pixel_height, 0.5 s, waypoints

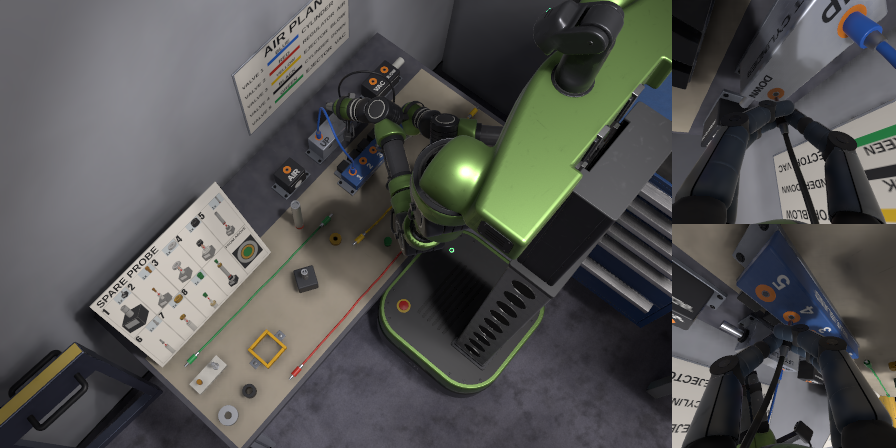R 105 1779 947, -54 83 11, 18 25 -95, 0, tips 0 -10 145, 12 -2 143, -12 13 147. L -26 1750 1005, -19 85 49, -97 -25 5, 0, tips 0 9 145, 12 2 142, -12 -14 147. Base. Camera 1862, -2 94 35, 100 2 0

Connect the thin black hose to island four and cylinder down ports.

R386133072501500500500t500513494i500496498m500479490 L340110102499500501500t500487494i500504498m500522489 B500500500
